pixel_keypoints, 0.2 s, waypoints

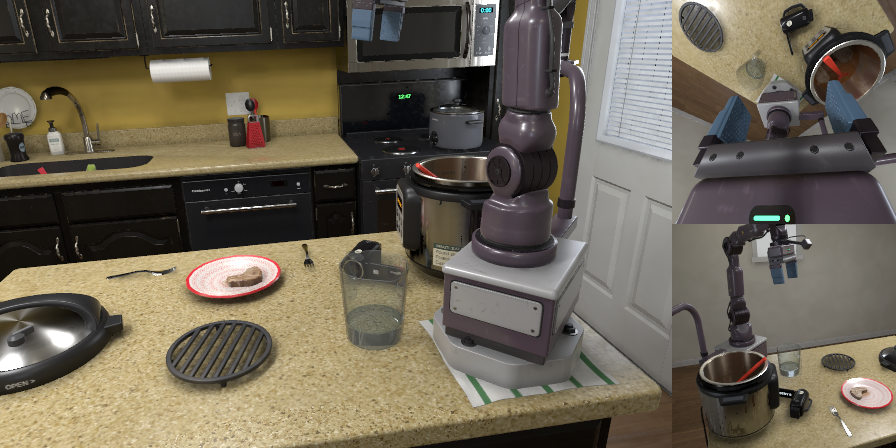R 76 -354 913, -9 91 39, 55 -29 78, 94. Camera 1420, -4 -94 -35

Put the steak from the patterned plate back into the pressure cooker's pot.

R533148519511250518538248520
